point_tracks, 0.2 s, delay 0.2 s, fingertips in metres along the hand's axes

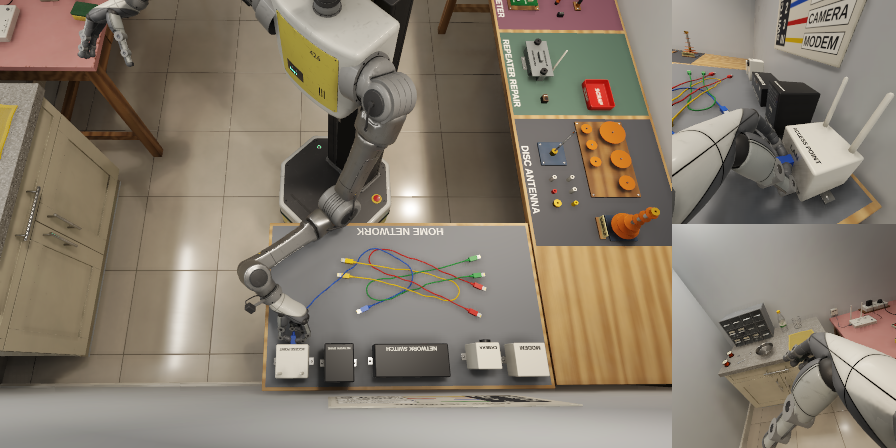R -571 -415 1025, -17 93 34, -96 -24 15, 104, tips 9 -10 133, 25 112 135, 7 113 135, -11 113 131. L -124 337 1196, -6 89 45, -100 -8 2, 1, tips 18 -39 122, 20 -64 123, 7 -49 67, -11 -46 60. Base. Camera 1277, 2 -33 -94
0: (104.0, 2.1, 0.985)
1: (126.7, 60.0, 1.016)
2: (83.0, 51.3, 1.035)
3 thumb: (0.009, -0.010, 0.133)
4 index: (0.025, 0.112, 0.135)
5 middle: (0.007, 0.113, 0.135)
6 ring: (-0.011, 0.113, 0.131)
10: (292.6, 306.4, 1.143)
11: (288.4, 339.5, 1.196)
12: (295.6, 340.0, 1.196)
13 thumb: (0.018, -0.039, 0.122)
14 index: (0.020, -0.064, 0.123)
15 middle: (0.007, -0.049, 0.067)
16 ring: (-0.011, -0.046, 0.060)
base: (0.000, 0.000, 0.000)

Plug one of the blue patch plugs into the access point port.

0: (103.7, 3.1, 0.984)
1: (126.5, 61.1, 1.015)
2: (82.7, 52.3, 1.034)
10: (293.0, 307.1, 1.143)
11: (288.3, 340.0, 1.197)
12: (296.4, 340.7, 1.196)
13 thumb: (0.018, -0.038, 0.122)
14 index: (0.019, -0.066, 0.123)
15 middle: (0.007, -0.048, 0.068)
